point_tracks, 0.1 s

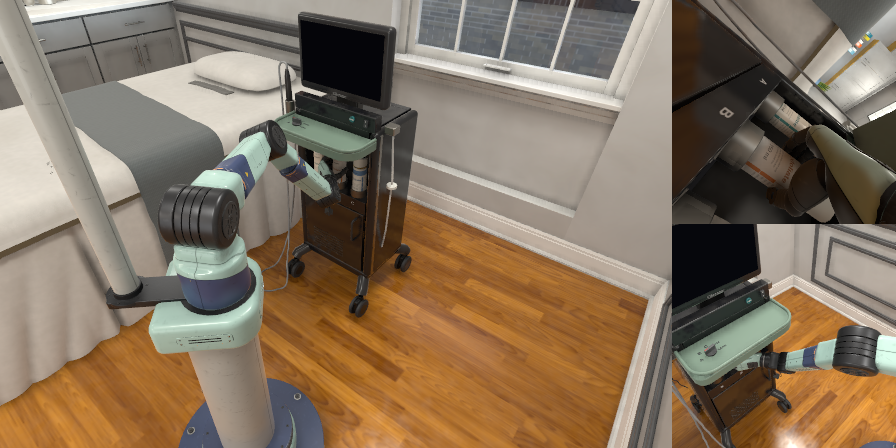R 12 -226 1613, 63 -47 62, -78 -38 50, 44, tips 16 17 124, 21 76 125, 4 76 125, -13 77 121, -28 73 109. Camera 1449, 0 -79 -61
0: (318.2, 178.1, 1.539)
1: (344.5, 168.3, 1.597)
2: (331.8, 163.2, 1.629)
3: (0.016, 0.017, 0.124)
4: (0.021, 0.076, 0.125)
5: (0.004, 0.076, 0.125)
6: (-0.013, 0.077, 0.121)
7: (-0.028, 0.073, 0.109)

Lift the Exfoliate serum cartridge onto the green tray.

0: (318.0, 174.4, 1.530)
1: (342.9, 164.1, 1.592)
2: (333.1, 160.2, 1.616)
3: (0.019, 0.054, 0.113)
4: (0.020, 0.055, 0.120)
5: (0.004, 0.065, 0.122)
6: (-0.013, 0.072, 0.120)
7: (-0.028, 0.071, 0.109)
